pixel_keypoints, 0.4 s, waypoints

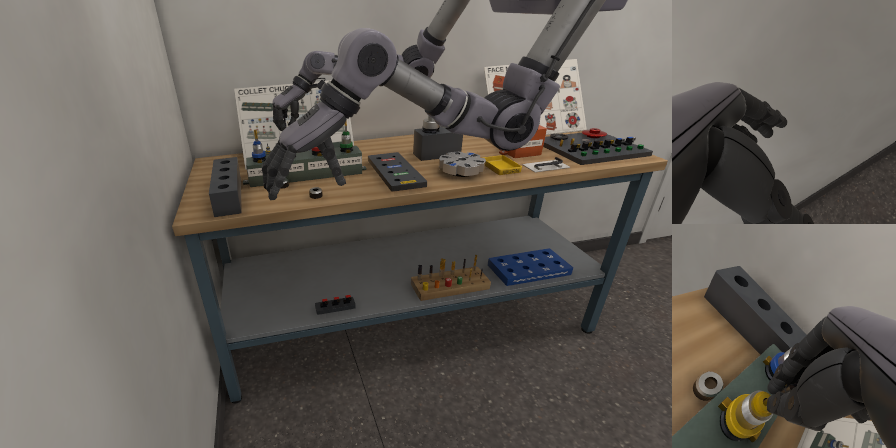R -161 -310 1302, -3 88 48, -90 19 -40, 0, tips 15 39 125, 21 53 125, 5 50 125, -11 40 62, -27 38 56. L -50 -70 679, 5 87 49, 98 -13 12, 96, tips 15 12 123, 26 -105 124, 5 -106 125, -16 -106 122, -40 -102 103. Base. Camera 1357, -5 -87 -49

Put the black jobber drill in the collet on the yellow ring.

R449306502t501502499i500499500m500500501r500500500l500500500 L464332500 B500500500
